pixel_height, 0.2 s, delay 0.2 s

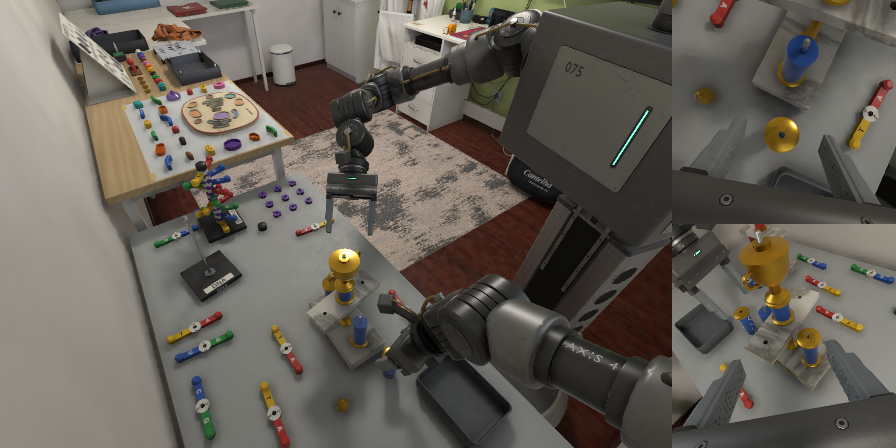R 15 519 525, -9 57 -82, -99 0 11, 80. L 95 615 296, -30 91 27, 68 0 74, 72. Camera 727, -2 69 72, 100 3 0

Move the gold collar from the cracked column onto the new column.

R349228208 L399352107500500500500
